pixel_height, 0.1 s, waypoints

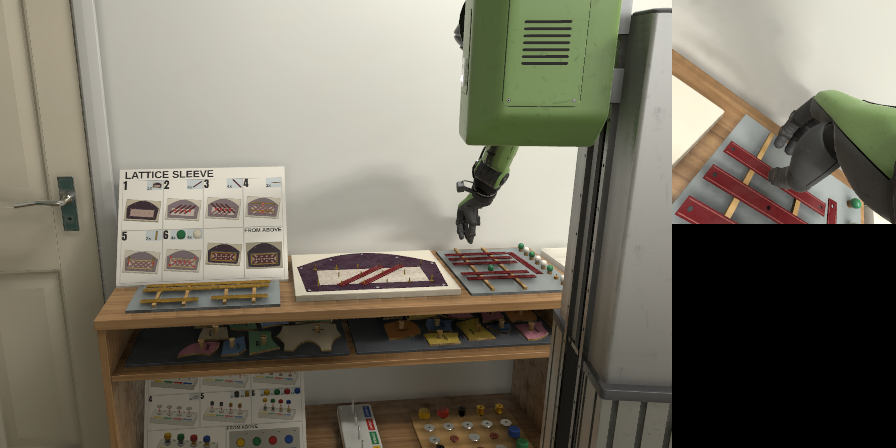R 360 480 1569, 1 100 -4, -16 4 99, 24, tips 15 27 125, 24 66 125, 6 67 126, -10 40 66. Base. Camera 548, 0 27 96, 100 0 0

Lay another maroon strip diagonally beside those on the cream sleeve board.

R474235070501505499499t500500500i500500500m500500500r500500500 B500500500
